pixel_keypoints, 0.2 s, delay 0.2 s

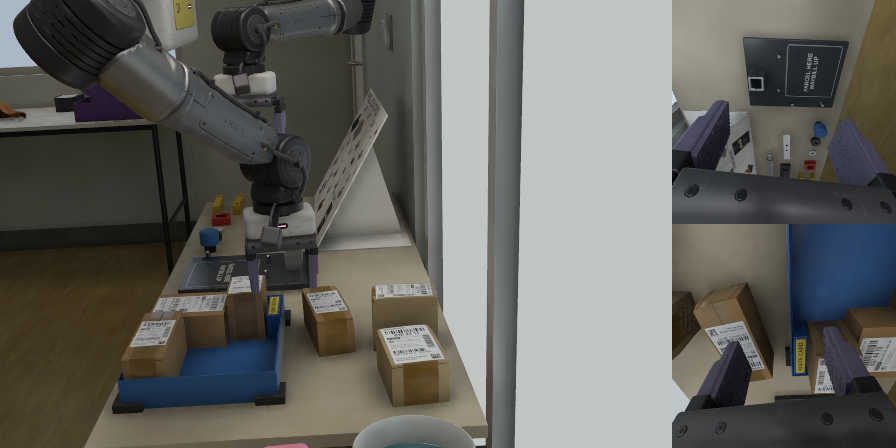R -75 78 1089, 4 96 29, -99 9 -14, 70. L -146 -148 1291, 5 96 26, -99 1 13, 94. Base. Camera 496, -5 -96 -29

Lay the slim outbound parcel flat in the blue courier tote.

R483449522518563523457574519 L407259500
